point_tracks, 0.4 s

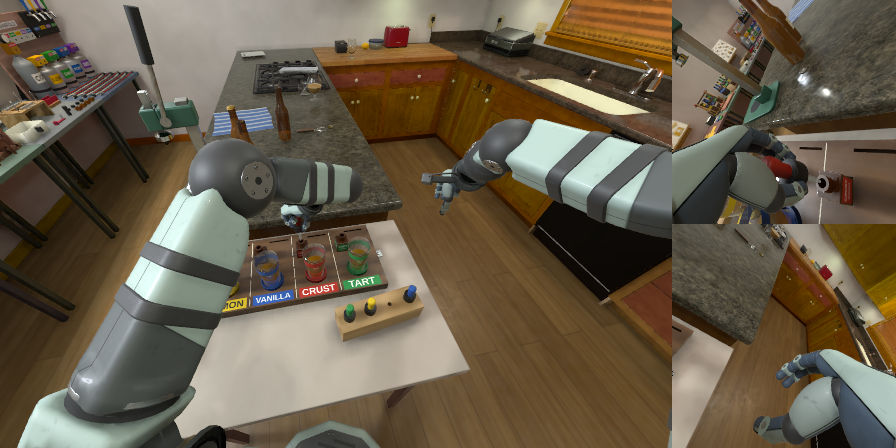R 258 -52 599, 0 70 71, 22 -70 68, 46, tips 12 10 104, 20 68 106, 6 68 106, -9 34 55. L -104 5 685, -1 70 71, 88 35 -33, 22, tips 13 -22 104, 20 -56 105, 5 -56 105, -8 -36 47. Base. Camera 642, 0 -70 -71
0: (458.7, 157.7, 0.513)
1: (441.9, 210.5, 0.576)
2: (439.8, 193.2, 0.621)
3: (0.012, 0.010, 0.104)
4: (0.020, 0.068, 0.106)
5: (0.006, 0.068, 0.106)
6: (-0.009, 0.034, 0.055)
10: (293.1, 190.4, 0.600)
11: (304.1, 227.4, 0.678)
12: (291.7, 222.1, 0.692)
13: (0.013, -0.022, 0.104)
14: (0.020, -0.056, 0.105)
15: (0.005, -0.056, 0.105)
16: (-0.008, -0.036, 0.047)
base: (0.000, 0.000, 0.000)

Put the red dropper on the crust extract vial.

4: (0.020, 0.069, 0.106)
10: (294.1, 198.1, 0.616)
11: (302.9, 232.4, 0.697)
12: (295.0, 229.0, 0.706)
13: (0.015, -0.038, 0.100)
14: (0.019, -0.049, 0.103)
15: (0.005, -0.049, 0.102)
16: (-0.008, -0.035, 0.047)
